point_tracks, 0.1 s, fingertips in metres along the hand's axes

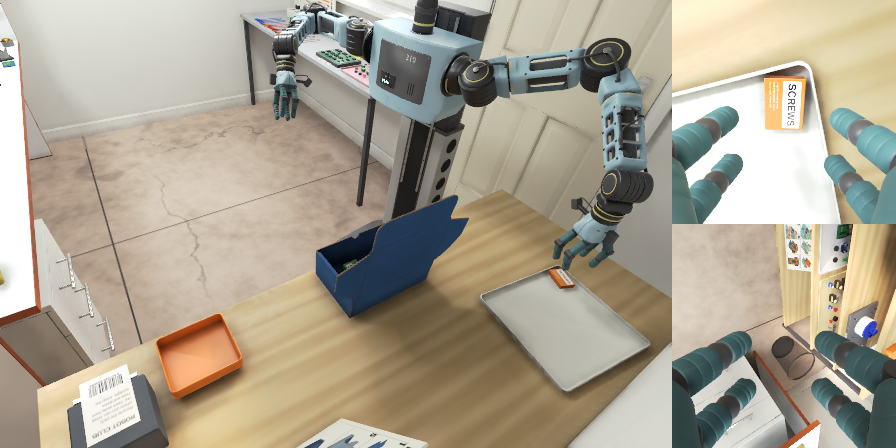R -168 -362 1248, -3 99 11, 42 11 -90, 40, tips 19 -28 131, 19 28 131, -19 27 131, -19 -28 131. L 592 86 930, -6 75 66, 98 -7 17, 58, tips 18 37 131, 19 -37 131, -19 -37 131, -19 37 131. Base. Camera 1513, 5 -75 -66
0: (284.6, 76.1, 1.234)
1: (281.5, 115.0, 1.275)
2: (286.9, 112.3, 1.221)
3 thumb: (0.019, -0.028, 0.131)
4 index: (0.019, 0.028, 0.131)
5 middle: (-0.019, 0.027, 0.131)
6 ring: (-0.019, -0.028, 0.131)
10: (599.9, 221.3, 0.851)
11: (588.3, 256.6, 0.937)
12: (560.6, 259.2, 0.924)
13 thumb: (0.018, 0.037, 0.131)
14 index: (0.019, -0.037, 0.131)
15 middle: (-0.019, -0.037, 0.131)
16 ring: (-0.019, 0.037, 0.131)
base: (0.000, 0.000, 0.000)

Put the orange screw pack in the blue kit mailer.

0: (284.5, 76.1, 1.234)
1: (281.4, 115.0, 1.275)
2: (286.9, 112.3, 1.221)
5 middle: (-0.019, 0.028, 0.131)
10: (598.7, 229.0, 0.869)
11: (581.4, 263.8, 0.952)
12: (563.0, 265.1, 0.942)
13 thumb: (0.018, 0.025, 0.131)
14 index: (0.019, -0.025, 0.131)
15 middle: (-0.019, -0.025, 0.131)
16 ring: (-0.019, 0.025, 0.131)
